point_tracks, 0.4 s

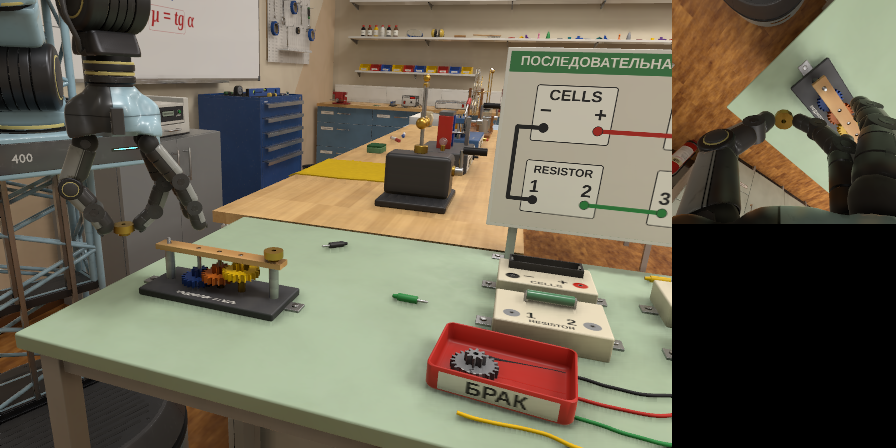R -292 -9 684, -4 96 29, 89 -10 44, 22, tips 0 -24 175, 30 95 176, 0 21 177, -30 96 176. Camera 1148, 3 -96 -29
0: (114.1, 128.0, 0.649)
1: (105.3, 218.0, 0.675)
2: (138.5, 215.1, 0.694)
3: (0.000, -0.024, 0.175)
4: (0.030, 0.095, 0.176)
5: (0.000, 0.021, 0.177)
6: (-0.030, 0.096, 0.176)

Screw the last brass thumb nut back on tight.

0: (132.0, 110.8, 0.665)
1: (132.6, 200.3, 0.689)
2: (145.6, 195.7, 0.714)
3: (0.000, -0.016, 0.173)
4: (0.030, 0.094, 0.177)
5: (0.000, 0.011, 0.174)
6: (-0.030, 0.095, 0.177)
